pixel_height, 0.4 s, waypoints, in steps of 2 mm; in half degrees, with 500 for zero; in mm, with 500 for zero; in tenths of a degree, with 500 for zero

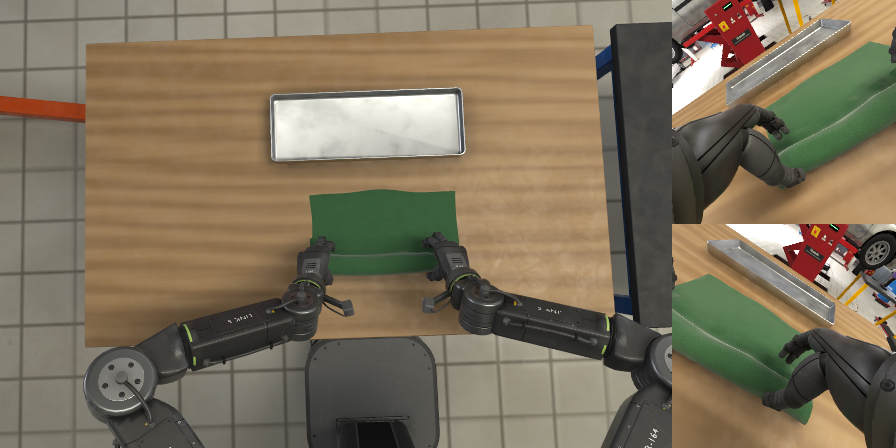R 187 1030 4, -22 97 -7, -3 7 100, 51, tips 13 7 105, 20 71 105, 5 71 105, -8 34 55, -18 33 50. L -21 1030 -4, 22 97 -6, 3 -7 -100, 51, tips 13 -8 104, 20 -71 105, 5 -71 105, -8 -34 56, -18 -33 50. Base. Camera 1939, -1 100 8, 100 1 0

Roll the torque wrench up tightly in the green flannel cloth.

R427261444508500500499t500500500m500500500r500500500l500500500 L329264444508500500500t500500501i500500500m500501500r500500499l500500500 B500500500
